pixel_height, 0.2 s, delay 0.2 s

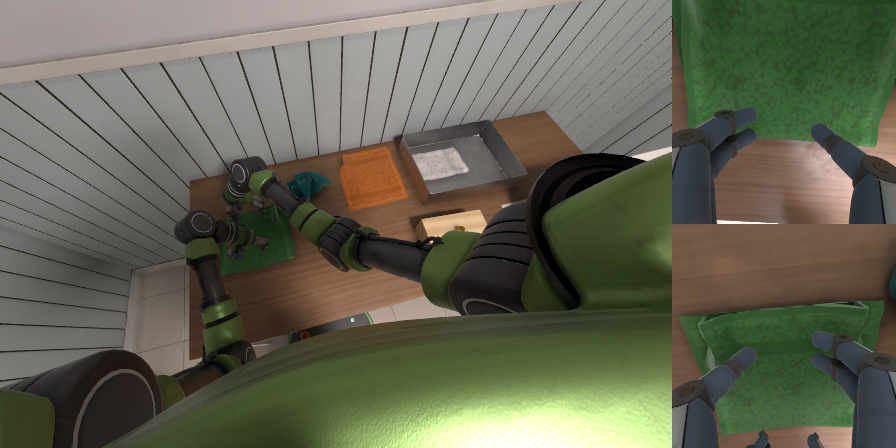R -310 771 409, 0 100 0, 97 0 24, 54, tips 0 -36 145, 12 35 147, -12 35 146. L -282 771 266, -1 100 0, 97 0 24, 53, tips 0 36 146, 12 -35 147, -12 -35 147. Base. Camera 835, 0 90 43, 100 0 0

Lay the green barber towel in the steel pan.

R248213058499500500501t500500500i500500500m500500500 L253251057500500500501t500501500i500500500m500500500 B500500500
